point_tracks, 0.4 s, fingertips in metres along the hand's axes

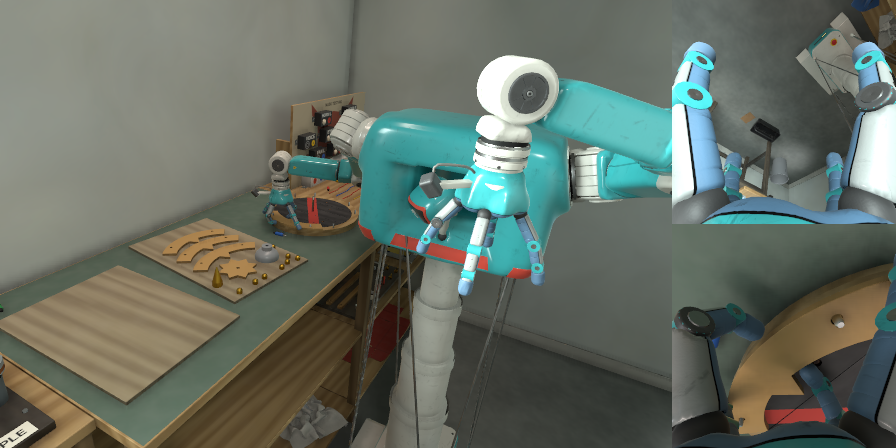R -191 -8 1555, -4 91 40, 69 -27 67, 45, tips 0 -29 110, 93 0 111, 0 29 111, -93 0 112. L 183 47 573, -7 91 40, -89 -24 39, 126, tips 0 73 123, 73 0 123, 0 -73 123, -73 0 123. Base. Camera 1504, 7 -91 -40
0: (279.9, 188.4, 1.507)
1: (273.2, 223.3, 1.533)
2: (287.4, 218.4, 1.577)
3 thumb: (0.000, -0.029, 0.110)
4 index: (0.093, 0.000, 0.111)
5 middle: (0.000, 0.029, 0.111)
6 ring: (-0.093, 0.000, 0.112)
10: (496.5, 170.1, 0.525)
11: (422.2, 245.0, 0.602)
12: (537.3, 275.6, 0.544)
13 thumb: (0.000, 0.073, 0.123)
14 index: (0.073, 0.000, 0.123)
15 middle: (0.000, -0.073, 0.123)
16 ring: (-0.073, 0.000, 0.123)
base: (0.000, 0.000, 0.000)

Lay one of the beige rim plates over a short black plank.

0: (277.1, 181.3, 1.490)
1: (268.6, 216.3, 1.518)
2: (284.5, 212.2, 1.560)
6 ring: (-0.091, 0.000, 0.113)
